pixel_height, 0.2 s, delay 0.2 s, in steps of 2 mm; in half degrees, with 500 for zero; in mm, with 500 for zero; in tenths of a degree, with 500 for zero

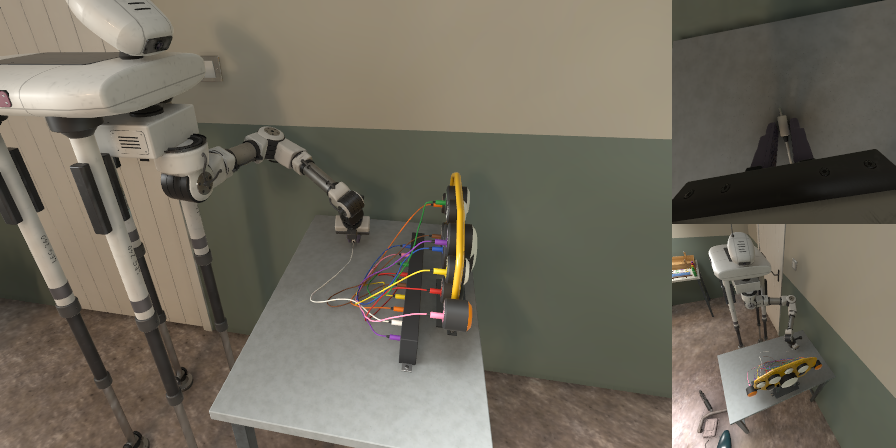R 39 751 1183, 6 87 50, 99 0 -11, 18. Base. Camera 1517, -2 50 86, 100 3 0

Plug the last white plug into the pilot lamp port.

R353238382500500500482 B500500500
